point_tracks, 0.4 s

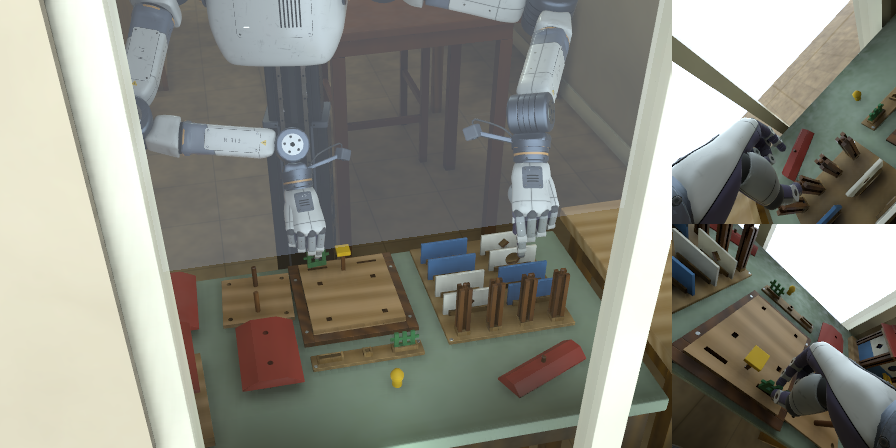R -44 56 1672, 2 78 63, 24 61 -76, 0, tips 17 37 125, 18 55 124, 6 43 71, -10 40 63, -21 39 58. L 324 27 1445, 4 82 57, 6 -58 82, 32, tips 15 -14 124, 15 -79 125, 6 -44 75, -10 -40 66, -21 -39 59. Base. Camera 1066, -4 -82 -57
0: (311.0, 203.9, 1.596)
1: (312.3, 247.3, 1.679)
2: (314.5, 253.5, 1.664)
3: (0.017, 0.037, 0.125)
4: (0.018, 0.055, 0.124)
5: (0.006, 0.043, 0.071)
6: (-0.010, 0.040, 0.063)
7: (-0.021, 0.039, 0.058)
10: (524.7, 180.8, 1.376)
11: (516.6, 229.7, 1.466)
12: (520.1, 247.1, 1.423)
13: (0.015, -0.014, 0.124)
14: (0.015, -0.079, 0.125)
15: (0.006, -0.044, 0.075)
16: (-0.010, -0.040, 0.066)
17: (-0.021, -0.039, 0.059)
base: (0.000, 0.000, 0.000)

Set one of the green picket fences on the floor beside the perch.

0: (311.8, 204.6, 1.599)
1: (313.2, 248.2, 1.681)
2: (314.5, 254.4, 1.666)
3: (0.017, 0.040, 0.125)
4: (0.018, 0.052, 0.123)
7: (-0.020, 0.039, 0.058)
10: (524.7, 180.9, 1.376)
11: (516.6, 229.6, 1.466)
12: (520.2, 247.3, 1.423)
13: (0.014, -0.013, 0.124)
15: (0.006, -0.044, 0.074)
17: (-0.021, -0.039, 0.060)
